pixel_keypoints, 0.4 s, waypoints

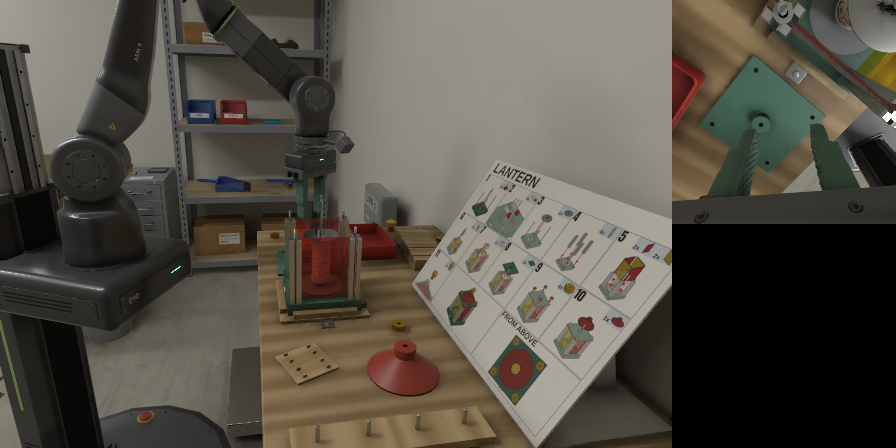R -53 -31 892, -4 94 33, -59 24 -77, 41. Base. Camera 406, 3 -95 -32

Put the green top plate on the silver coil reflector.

R470433581478506575460516580 B500500500
